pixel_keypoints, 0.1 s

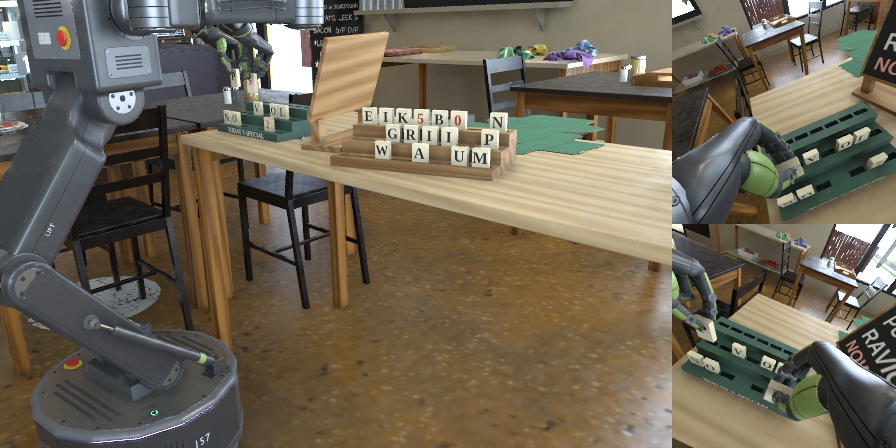R -235 -420 1786, -18 82 54, 75 -24 62, 7, tips 15 35 124, 24 57 125, 7 57 125, -10 43 56, -22 42 51. L -310 -472 1952, 25 97 4, -75 22 -63, 7, tips 15 -34 124, 24 -55 125, 6 -56 125, -10 -42 56, -22 -42 51. Base. Camera 1127, -4 -95 -32

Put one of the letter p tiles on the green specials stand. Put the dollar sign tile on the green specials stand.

R425224524417285526422284523t502518494i498490496m499490495r500500500l501499501 L398212522406267524410267521t502482494i498509496m500508496r500500501l500500500
